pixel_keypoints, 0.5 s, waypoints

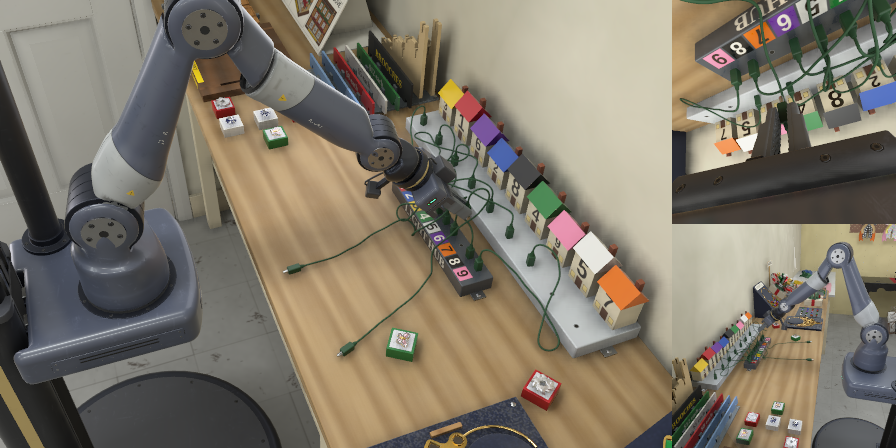R 216 -28 1280, 69 43 58, -16 -69 71, 11. Base. Camera 1848, 0 -72 -70

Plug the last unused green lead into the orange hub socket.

R578445526622497528618485522 B500500500
